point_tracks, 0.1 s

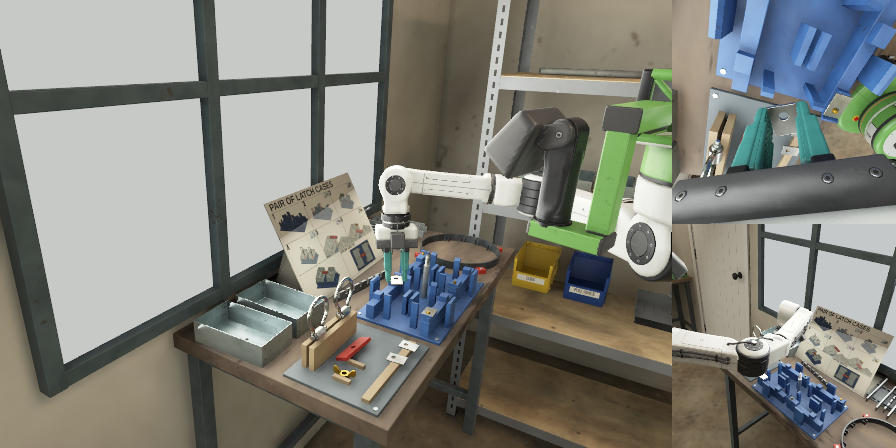R 145 123 1155, 3 98 22, 100 -2 -3, 27. Base. Camera 630, 2 -94 -34
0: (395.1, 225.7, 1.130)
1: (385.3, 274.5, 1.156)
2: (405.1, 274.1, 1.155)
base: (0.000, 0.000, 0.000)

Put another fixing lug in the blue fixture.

0: (397.6, 220.1, 1.169)
1: (391.8, 267.1, 1.195)
2: (399.9, 267.6, 1.192)
